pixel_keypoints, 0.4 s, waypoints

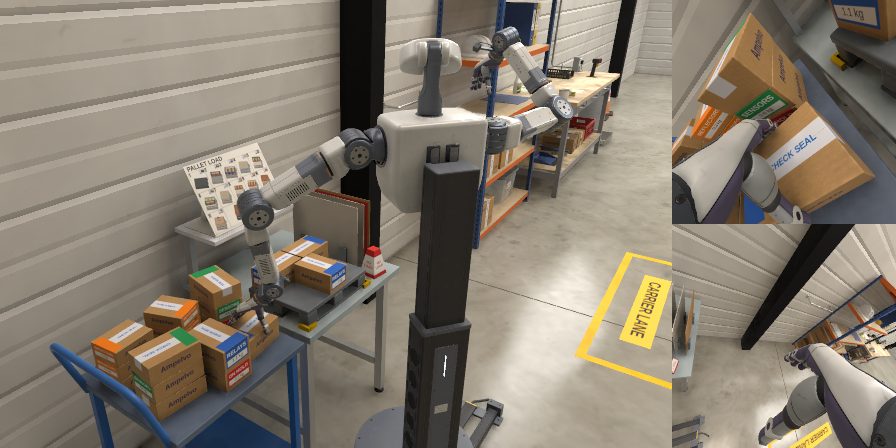R 560 -519 2123, 1 91 41, -28 -39 87, 96, tips 15 -12 123, 21 106 124, 4 106 125, -13 107 122, -28 104 102. L -301 366 1943, -4 95 30, 88 17 -44, 96, tips 15 19 119, 21 -112 120, 4 -110 123, -12 -110 120, -28 -105 102. Base. Camera 1202, -1 -91 -41

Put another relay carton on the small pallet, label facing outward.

R646250500 L414606500428659500401647500t502471506i500519506m500515502r500508502l500501501 B500500500
